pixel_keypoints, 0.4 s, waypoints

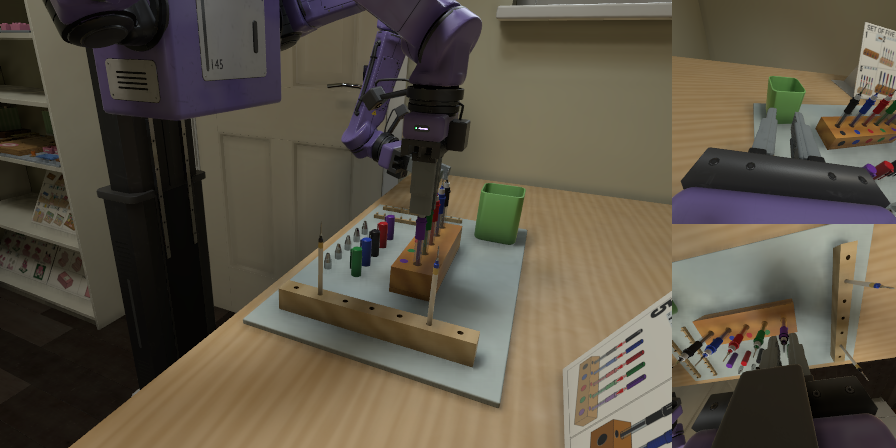R 120 -29 585, -2 93 38, -43 33 -84, 16. L 213 -104 873, 74 45 -51, -65 27 -71, 23. Base. Camera 333, 2 -93 -37

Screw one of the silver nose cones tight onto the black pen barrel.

R586282524573410527582421516 L555391500 B500500500
